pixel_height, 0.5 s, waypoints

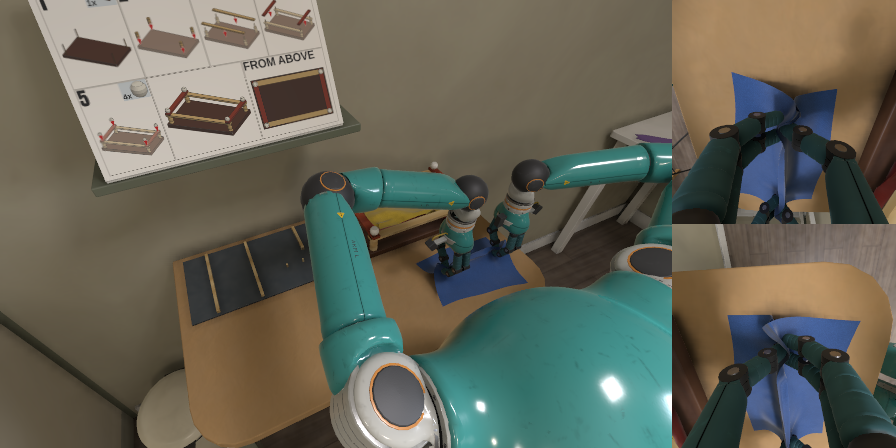R 409 677 600, 1 100 1, 40 0 -92, 0, tips 0 -5 147, 12 6 148, -12 6 148. L 258 668 536, 1 100 1, -40 0 92, 0, tips 0 5 143, 12 -8 145, -12 -9 145. Base. Camera 719, -2 69 72, 100 3 0

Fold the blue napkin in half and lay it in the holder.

R500236080499501500500t500517491i500485493m500488494 L449257082500501500500t500495497i500506498m500505498 B501500500
